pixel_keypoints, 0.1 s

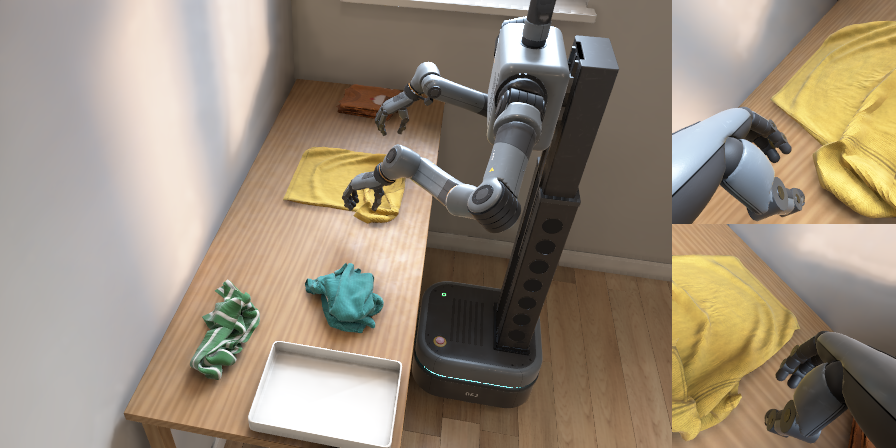R 191 -319 2052, -1 75 66, -100 0 -1, 37, tips 17 21 123, 26 73 125, 6 75 125, -15 76 121. L 84 -59 1759, -1 76 65, 91 28 -32, 44, tips 17 -17 123, 26 -77 125, 6 -77 124, -15 -78 121. Base. Camera 1208, 1 -75 -66

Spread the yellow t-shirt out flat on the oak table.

R558324501566371500546370501t500498500i500502500m500500500r500501500 L530423513540477512517468512t500500500i500500500r500499500 B500500500
